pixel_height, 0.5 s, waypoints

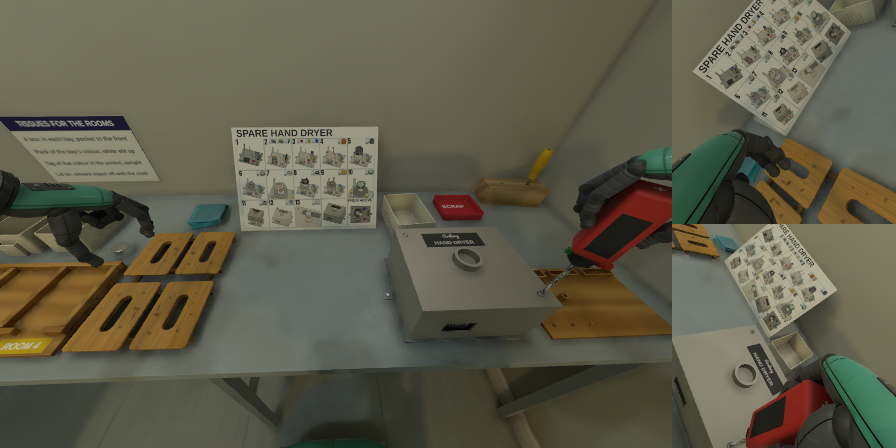R 364 196 213, -2 100 1, -58 -2 82, 36, tips 9 22 123, 20 71 125, 2 75 126, -13 62 121, -27 67 109. L -370 283 268, 0 100 0, -46 0 -89, 64, tips 15 -8 125, 23 -86 126, 7 -87 126, -10 -41 66, -21 -39 60. Base. Camera 481, 0 66 75, 100 0 0

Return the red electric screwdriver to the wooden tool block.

R631214309501499500485t513552472i500469489m503480493r501501500l500500500 L120243198500500500501t500501500i500500500m500500500r500500500l501500500 B500500500
